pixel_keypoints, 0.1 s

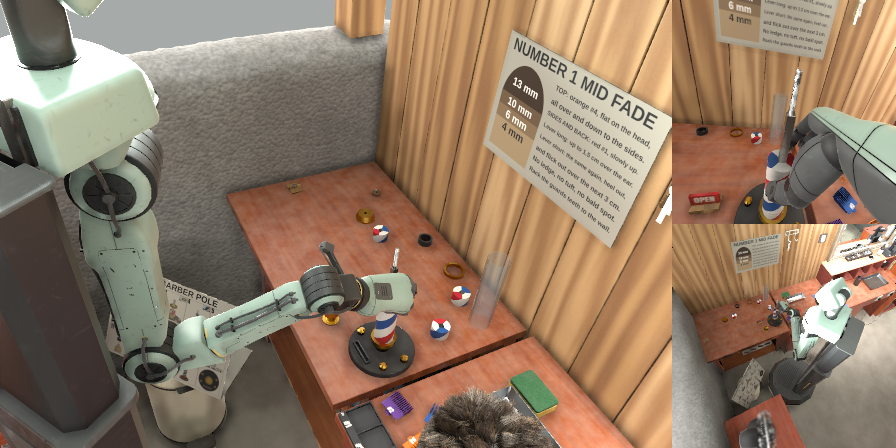R 118 163 1203, 10 35 93, 99 -14 -5, 35, tips 20 19 149, 19 94 150, 8 53 82, -13 50 72. Base. Camera 1836, 5 -77 -64

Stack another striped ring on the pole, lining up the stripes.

R552589500539611500567607500t500499500i500501500m500500507r500499506 B500500500
